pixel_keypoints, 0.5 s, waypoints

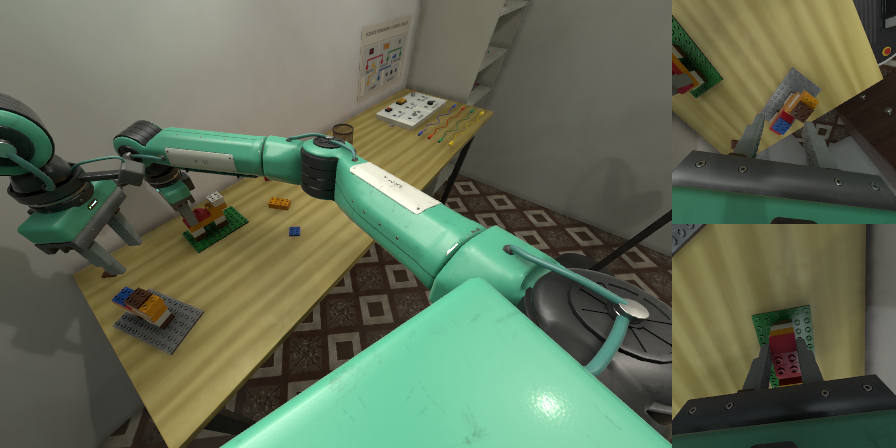R -383 -18 647, 0 68 74, -73 -51 46, 31. L -350 48 410, 0 68 73, 8 73 -68, 48. Base. Camera 548, 0 -68 -73

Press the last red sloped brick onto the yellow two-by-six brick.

R330434502359499495348479507 L231459499 B500500500
